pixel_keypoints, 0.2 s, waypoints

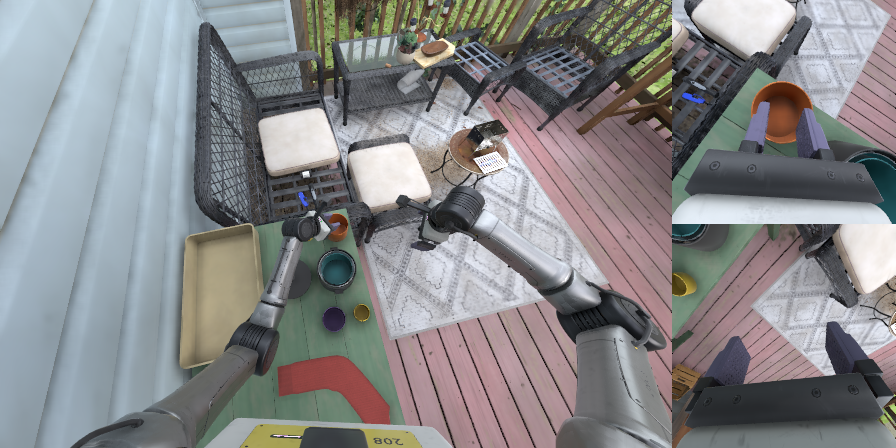R 244 16 637, -8 27 96, 30 -91 28, 94. L -17 -6 827, 58 -13 81, 61 72 -32, 36. Base. Camera 874, 0 -40 -91

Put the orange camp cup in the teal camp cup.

R608488500581535500589480500 L474504508500504507491488507 B500500500
